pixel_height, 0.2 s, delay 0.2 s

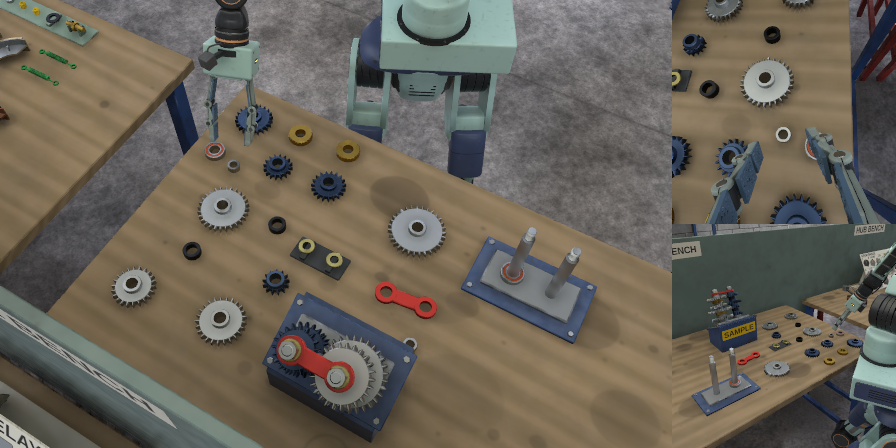R -214 1049 865, -9 88 -47, -98 0 18, 60. Base. Camera 1131, 0 85 52, 100 0 0

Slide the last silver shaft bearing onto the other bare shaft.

R213126070500501501500 B500500500
